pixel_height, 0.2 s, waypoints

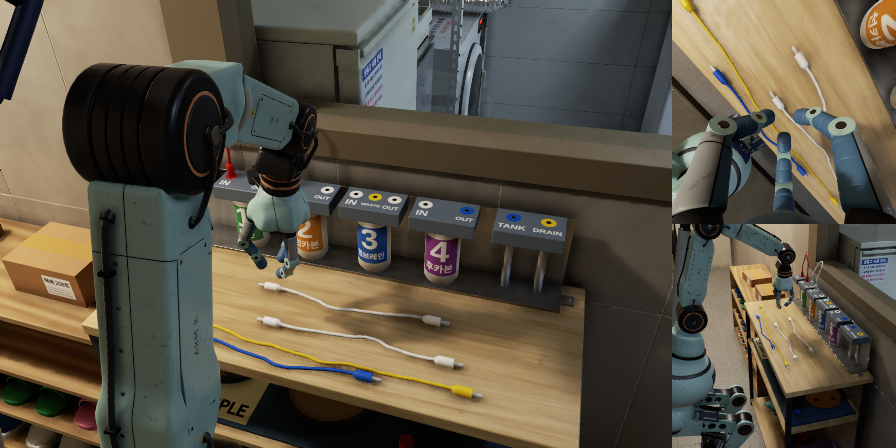R -131 596 760, -16 99 4, 99 16 5, 25, tips 0 -20 146, 18 10 147, -18 10 147. Base. Camera 718, -3 57 82, 100 5 0

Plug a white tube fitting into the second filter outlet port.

R274273109498516506499t500500500i500500499m500500499 B500500500
